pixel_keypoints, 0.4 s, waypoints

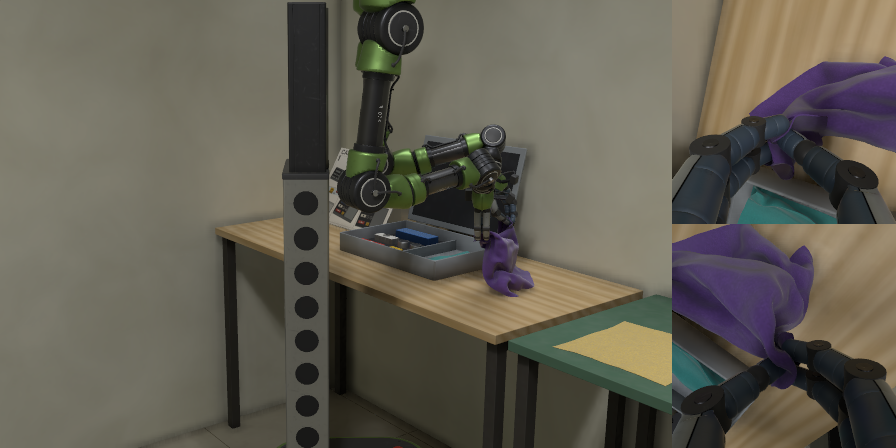R 400 29 2287, 6 91 42, -20 42 -88, 0, tips 0 -6 144, 12 7 145, -12 6 146. L 497 -12 2420, 40 90 18, -68 42 -61, 0, tips 0 3 146, 12 -5 147, -12 -8 148. Base. Camera 712, 0 -97 -23

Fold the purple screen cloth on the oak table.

R636425500633484499634489499t500524485i500483491m500478489 L663411495666473495666471498t500472481i500521488m500526486 B500500500
